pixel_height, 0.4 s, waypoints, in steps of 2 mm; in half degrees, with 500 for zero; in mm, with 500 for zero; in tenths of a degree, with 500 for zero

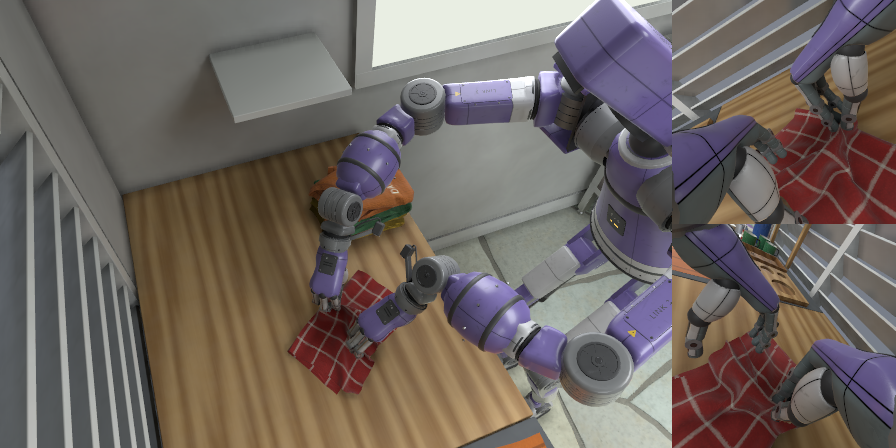R -4 964 552, 6 100 -2, -34 0 -94, 0, tips 15 39 126, 21 54 127, 4 53 126, -12 48 122. L 72 970 481, -5 100 8, 88 0 48, 73, tips 15 -3 124, 21 -90 126, 4 -91 126, -12 -91 122. Base. Camera 1823, 0 78 62, 100 0 0

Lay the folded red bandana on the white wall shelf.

Rt501519493i499489496m500495497r500501500 L369338412503489502501t500500500i500500500m500499500r500499500 B500500500
